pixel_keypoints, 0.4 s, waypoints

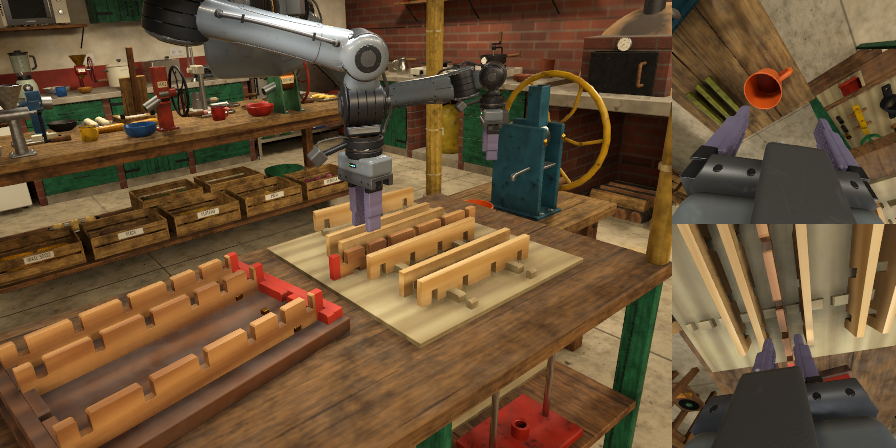R 54 -6 930, 5 93 36, 58 27 -77, 28. L 436 -207 1467, 6 93 36, -16 37 -92, 94. Base. Camera 435, -6 -93 -36

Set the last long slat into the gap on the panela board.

R566398557558485554575494556 L653327500 B500500500
